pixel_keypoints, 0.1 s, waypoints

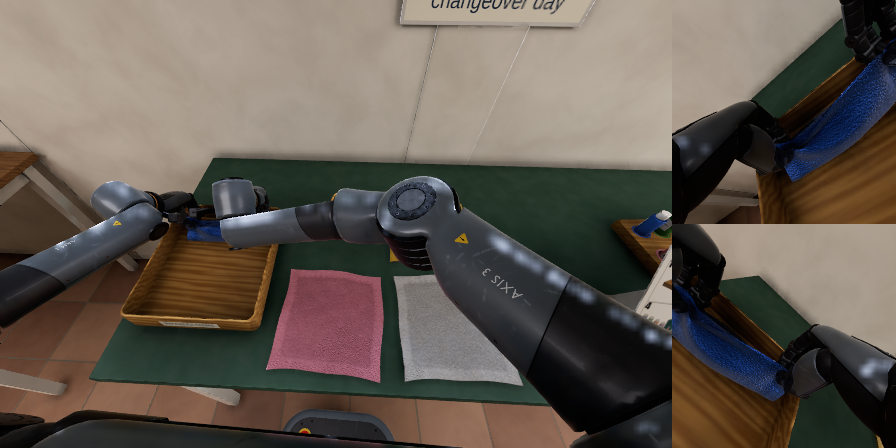R -221 -14 722, -1 60 80, -9 -80 60, 0, tips 18 44 120, 25 60 124, 6 60 125, -13 54 121. L -399 -4 741, 0 61 80, -8 79 -60, 3, tips 17 -40 122, 25 -59 125, 6 -59 126, -13 -51 121. Base. Head 4 50. Camera 628, 0 -64 -77

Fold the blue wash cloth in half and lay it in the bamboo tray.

R406444498418495497419486498t502517493i499485495m500491497r500500500 L336451499355500501358494494t504474488i498520492m500512494r500501500 B500500500 E500500
